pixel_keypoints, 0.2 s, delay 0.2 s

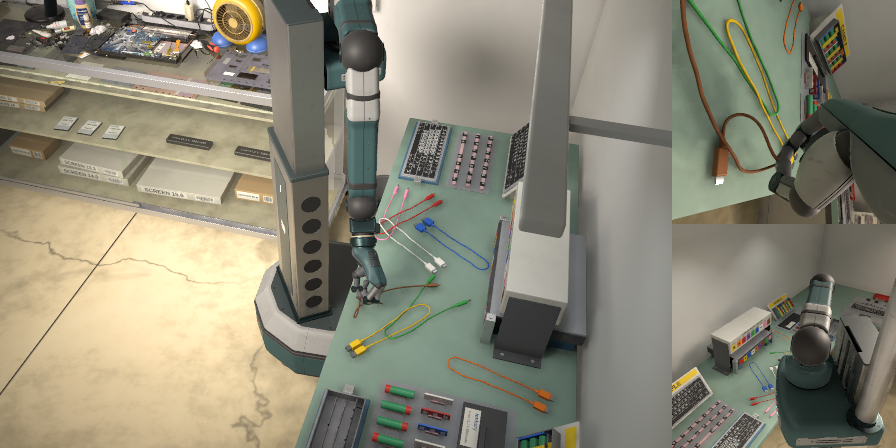R 57 190 1552, -40 83 40, 59 56 -58, 0, tips 17 41 105, 20 49 107, 7 45 63. Base. Camera 1255, 0 -72 -69

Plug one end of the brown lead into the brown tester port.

R544574505521627506527638504t504521484i505480482m500499501 B500500500
